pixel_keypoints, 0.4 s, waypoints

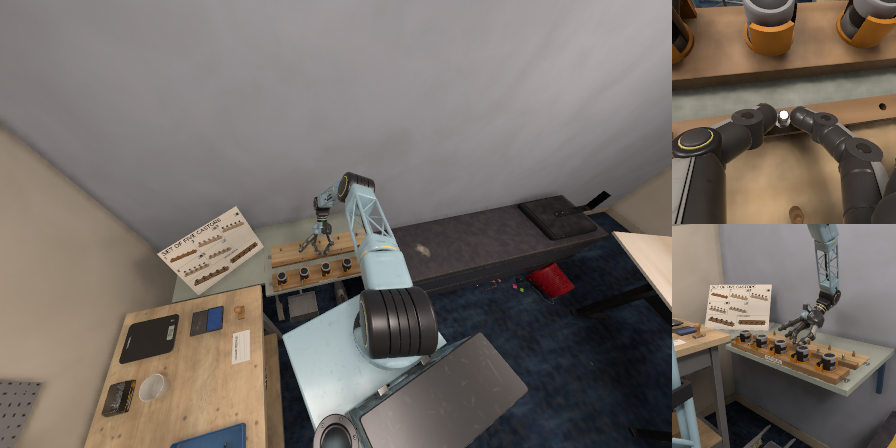R -81 159 1317, 0 99 12, -100 1 -6, 12, tips 0 -19 176, 30 124 157, 0 16 178, -30 124 157. Base. Camera 2050, 0 -61 -79

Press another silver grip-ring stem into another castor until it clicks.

R485508494486538494484538495t500507499i500498502m500490497r500499501 B500500500
